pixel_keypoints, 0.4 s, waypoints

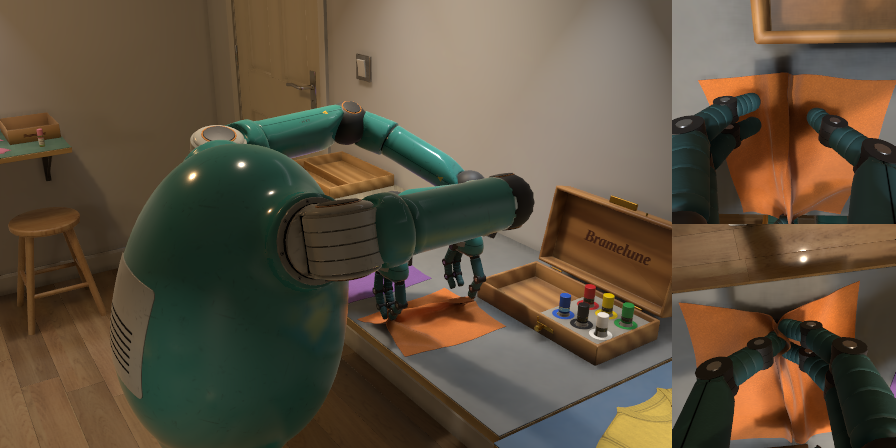R 116 185 1534, 1 92 40, -46 -35 82, 0, tips 0 -7 145, 12 4 146, -12 3 148. L 286 138 1622, 2 92 39, 45 34 -82, 40, tips 0 29 146, 12 -28 147, -12 -28 147. Base. Camera 796, -2 -93 -37

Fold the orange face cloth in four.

R555553500557633498550625502t500524485i500481490m500478487 L629534506635615504617597507t500500500i500499500m500499500 B500500500
